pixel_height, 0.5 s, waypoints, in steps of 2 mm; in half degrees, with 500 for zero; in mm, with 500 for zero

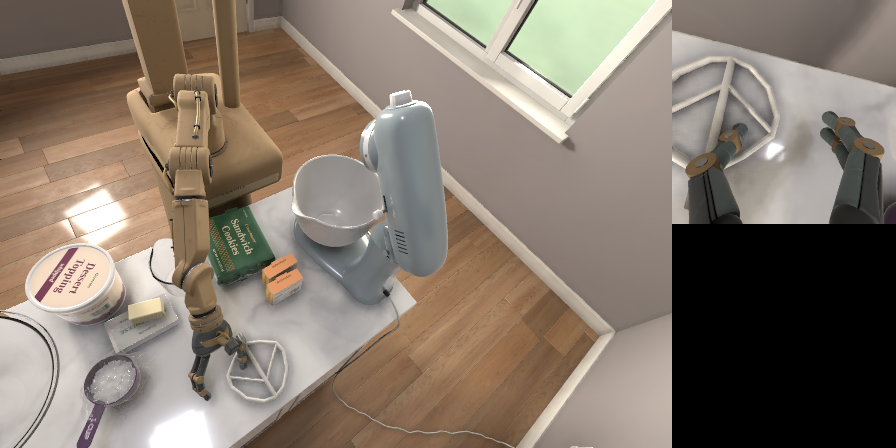R -84 776 131, 30 72 -63, -70 -29 -66, 75, tips 0 -45 122, 10 45 123, -10 45 123. Camera 1707, 15 81 56, 98 -19 0

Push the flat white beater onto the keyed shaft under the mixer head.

R219368463511511507501t500500500i500500500m500500500
